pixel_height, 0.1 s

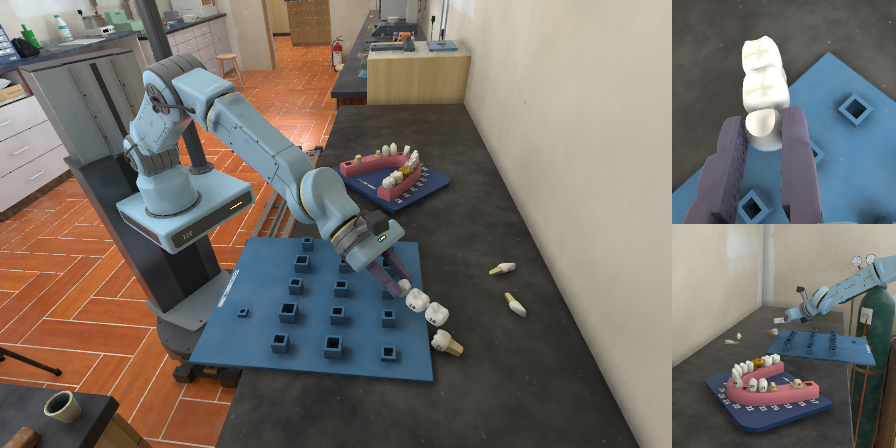R 70 398 354, 61 51 -60, -68 -5 -73, 22. Camera 491, -4 61 79, 100 6 0

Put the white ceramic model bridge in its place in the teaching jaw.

R405298079500500500478
